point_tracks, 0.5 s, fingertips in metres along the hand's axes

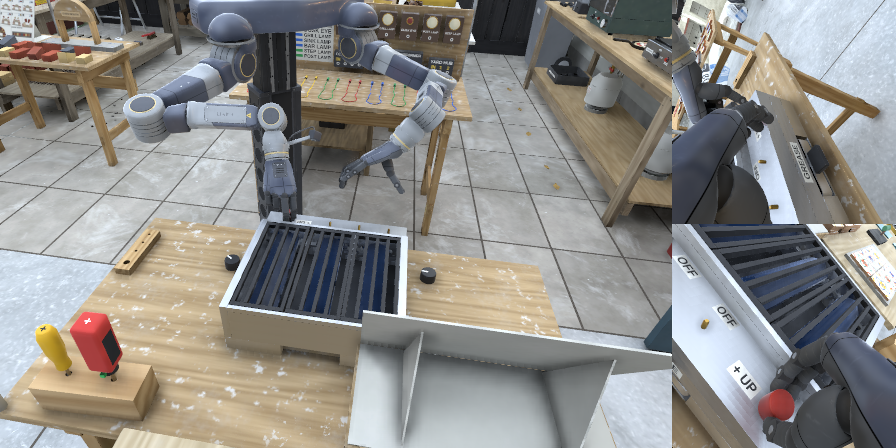R -123 -29 1077, -3 79 61, 21 60 -77, 20, tips 15 29 124, 24 65 125, 6 64 125, -11 43 56, -22 42 51. L 94 -89 1114, -9 95 30, 99 12 -10, 96, tips 15 31 112, 21 -124 112, 4 -125 114, -12 -125 109, -29 -120 89. Base. Camera 761, 4 -79 -61
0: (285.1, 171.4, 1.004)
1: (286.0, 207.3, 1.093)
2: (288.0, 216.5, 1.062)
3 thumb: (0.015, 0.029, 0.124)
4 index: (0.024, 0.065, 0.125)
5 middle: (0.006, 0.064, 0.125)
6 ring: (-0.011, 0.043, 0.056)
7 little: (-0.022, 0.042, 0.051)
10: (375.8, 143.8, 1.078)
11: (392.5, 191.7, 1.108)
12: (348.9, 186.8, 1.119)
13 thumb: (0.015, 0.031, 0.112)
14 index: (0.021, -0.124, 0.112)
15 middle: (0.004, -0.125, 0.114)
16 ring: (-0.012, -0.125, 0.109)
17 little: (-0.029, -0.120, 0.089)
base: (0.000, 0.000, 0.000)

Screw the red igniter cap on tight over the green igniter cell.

0: (285.9, 172.2, 1.005)
1: (291.5, 210.6, 1.086)
2: (283.4, 214.5, 1.071)
3 thumb: (0.018, 0.049, 0.118)
4 index: (0.022, 0.054, 0.122)
5 middle: (0.006, 0.056, 0.122)
10: (376.1, 143.8, 1.077)
11: (392.7, 191.8, 1.108)
12: (349.1, 186.9, 1.119)
13 thumb: (0.014, 0.031, 0.112)
16 ring: (-0.012, -0.125, 0.110)
